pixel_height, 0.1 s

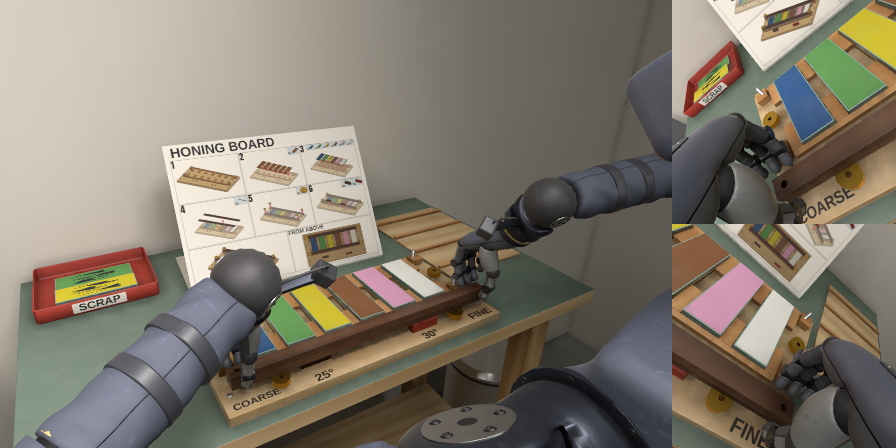R 249 454 736, 0 100 0, -49 0 87, 34, tips 15 23 125, 21 72 125, 4 71 125, -12 72 122, -27 74 109. L -128 455 520, 0 100 0, 50 0 -87, 34, tips 15 -22 124, 21 -71 125, 4 -72 125, -13 -72 122, -28 -74 109. Base. Camera 496, 0 41 91, 100 -1 0

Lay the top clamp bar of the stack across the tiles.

R472285042500500500499t500502500i500498500m500498500r500497500l500497500 L239367041500500500499t500498500i500502500m500503500r500503500l500503500 B500500500
